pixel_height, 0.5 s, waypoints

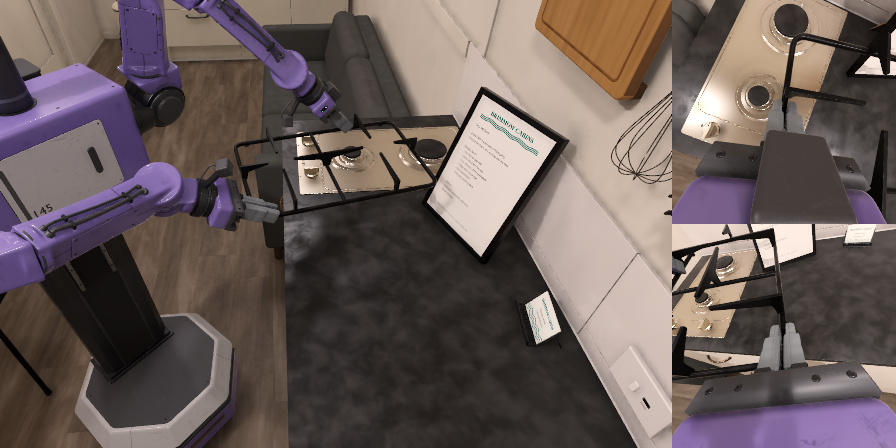R -120 592 635, 82 50 28, 32 1 -95, 8. L 31 588 957, 60 77 22, 32 1 -95, 8. Camera 743, 1 70 72, 100 -2 0

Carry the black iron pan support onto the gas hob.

R289189132504485500492 L338104147503485501492
